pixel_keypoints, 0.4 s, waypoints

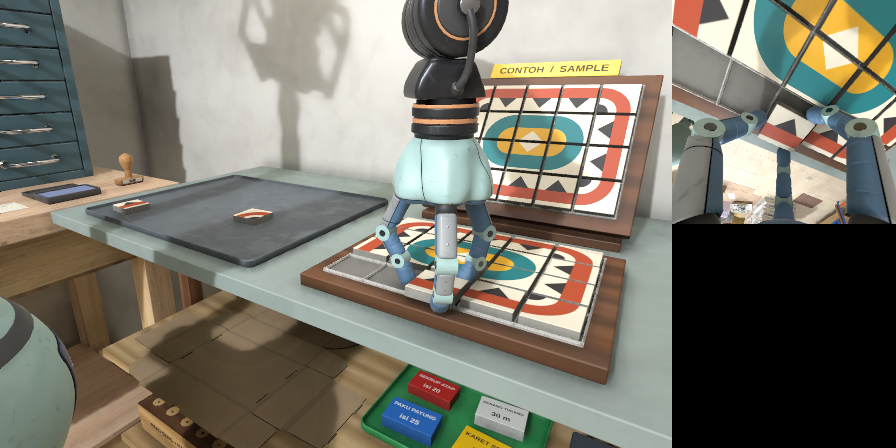R 104 59 436, 2 95 32, 81 17 -56, 54, tips 0 -31 146, 32 19 146, -32 18 146. Base. Camera 229, -1 -95 -31

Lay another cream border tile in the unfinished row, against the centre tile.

R596399486556549513626580510t500493500i501501500m499501500 B500500500
